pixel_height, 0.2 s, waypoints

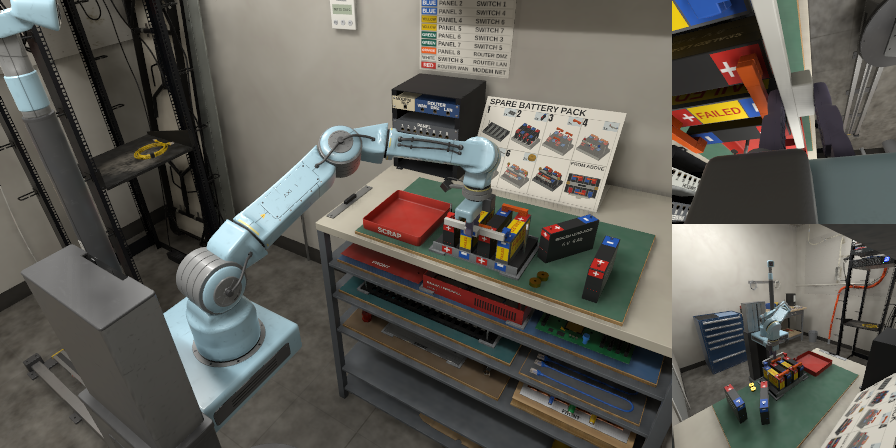R 290 700 1028, 0 100 0, -60 0 -80, 24. Base. Camera 836, -5 54 84, 100 9 0

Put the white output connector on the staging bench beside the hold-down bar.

R474218156500501500476 B500500500
